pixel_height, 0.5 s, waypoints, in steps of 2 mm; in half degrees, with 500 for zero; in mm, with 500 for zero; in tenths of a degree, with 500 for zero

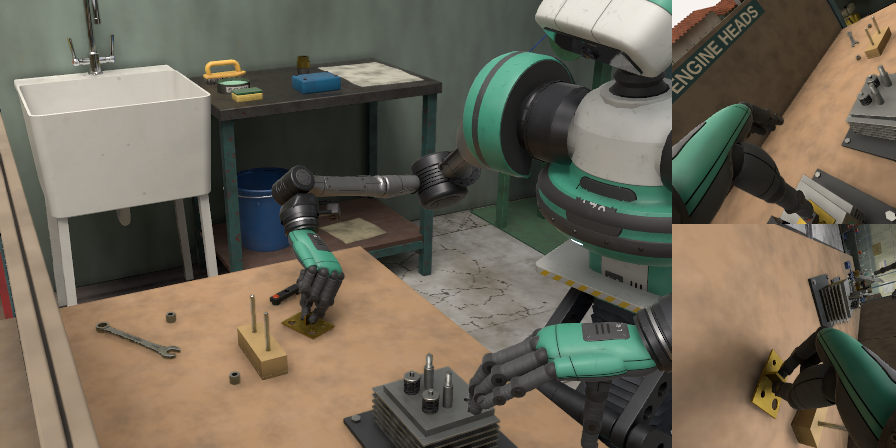R -54 639 1162, -29 91 -31, 72 0 -69, 0, tips 15 39 125, 16 54 125, 6 44 65, -10 41 58, -21 40 52. L 188 476 653, -35 94 5, 91 35 -22, 96, tips 15 12 123, 21 -106 124, 4 -106 125, -13 -107 122, -28 -104 102. Base. Camera 1441, -1 38 92, 100 2 0

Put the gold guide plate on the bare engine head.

R323297426500505501500t501504499i501496499m500500502r500500501l500500501 L534414483 B500500500
